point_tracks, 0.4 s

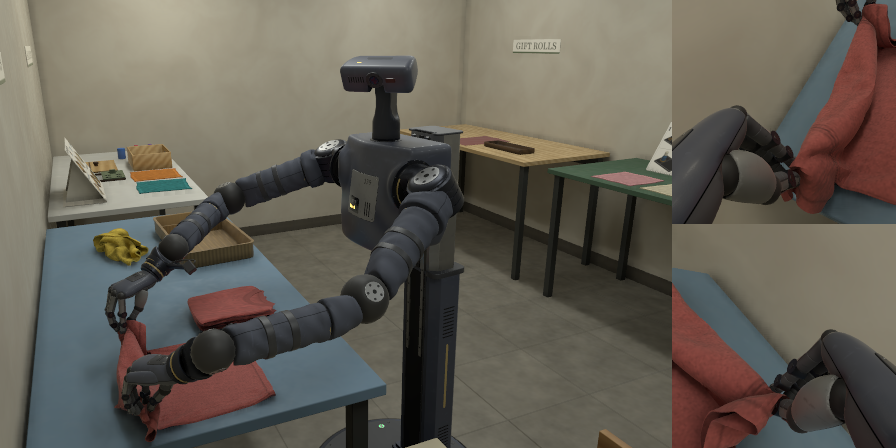R -499 241 1378, -22 98 2, -61 -12 -79, 0, tips 14 35 125, 22 49 125, 2 51 127, -12 47 122, -28 49 110. L -351 331 1094, -31 86 40, 87 43 -23, 0, tips 15 -38 125, 22 -54 126, 2 -52 127, -13 -47 122, -28 -49 109. Base. Camera 724, -1 -96 -30
0: (132.7, 276.2, 1.376)
1: (125.7, 326.1, 1.386)
2: (118.0, 326.3, 1.370)
3: (0.014, 0.035, 0.125)
4: (0.022, 0.049, 0.125)
5: (0.002, 0.051, 0.127)
6: (-0.012, 0.047, 0.122)
7: (-0.028, 0.049, 0.110)
10: (158.6, 351.0, 1.046)
11: (150.5, 403.7, 1.091)
12: (141.9, 398.3, 1.096)
13: (0.015, -0.038, 0.125)
14: (0.022, -0.054, 0.126)
15: (0.002, -0.052, 0.127)
16: (-0.013, -0.047, 0.122)
17: (-0.028, -0.049, 0.109)
base: (0.000, 0.000, 0.000)

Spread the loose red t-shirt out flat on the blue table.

0: (142.8, 287.1, 1.385)
1: (142.1, 335.4, 1.408)
2: (134.6, 336.8, 1.392)
3: (0.020, 0.077, 0.103)
4: (0.018, 0.026, 0.113)
5: (0.005, 0.036, 0.118)
10: (172.3, 359.8, 1.073)
11: (170.8, 414.2, 1.114)
12: (162.1, 410.0, 1.119)
13: (0.021, -0.080, 0.101)
14: (0.019, -0.030, 0.114)
15: (0.005, -0.036, 0.119)
16: (-0.013, -0.048, 0.122)
